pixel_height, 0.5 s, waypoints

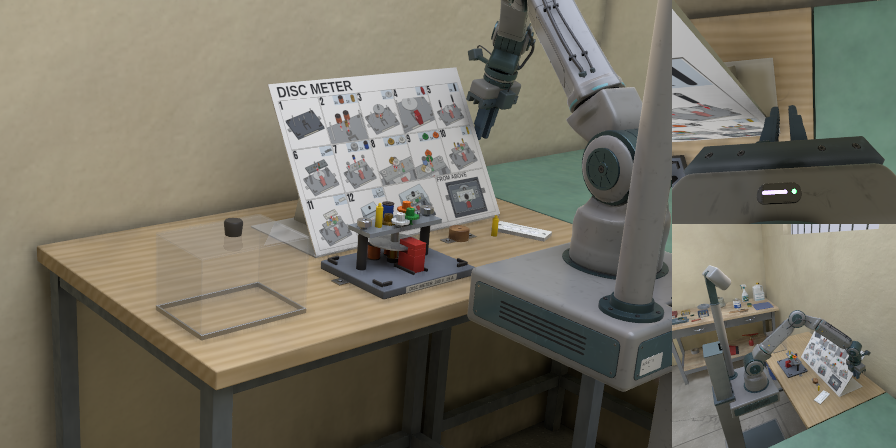R 339 471 2129, -16 96 21, 77 -1 64, 13. Base. Camera 631, 2 31 95, 100 -5 0

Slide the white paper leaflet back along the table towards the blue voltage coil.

R459134161500500500501 B500500500
